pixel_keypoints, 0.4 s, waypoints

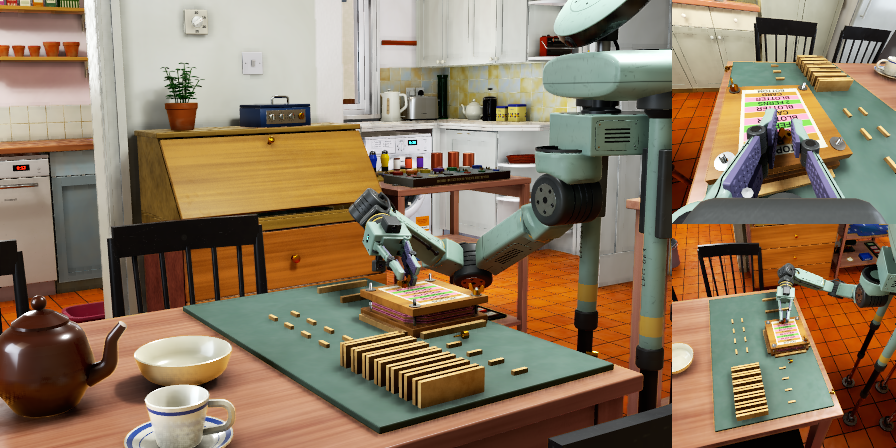R 136 93 1583, 26 51 -82, -95 -3 -32, 17. Base. Camera 1199, -2 -99 -16

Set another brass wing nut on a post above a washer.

R550515499580563500558563498 B500500500
